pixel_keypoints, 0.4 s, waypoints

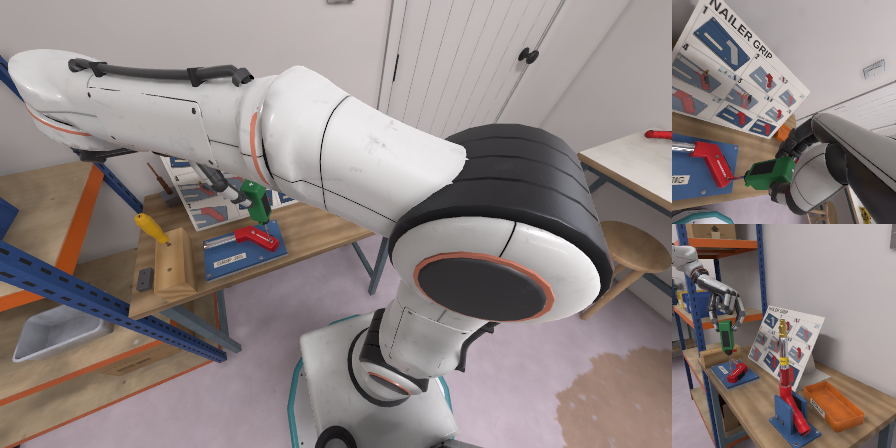R -194 -75 527, 33 63 70, 16 -77 62, 36, tips 21 38 177, 33 95 178, 8 95 178, -14 60 79, -31 59 72. Base. Camera 615, 0 -62 -78

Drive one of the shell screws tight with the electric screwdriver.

R379386509412462516420444499t503534489i498482495m500485494r500500500l501500500 B500500500
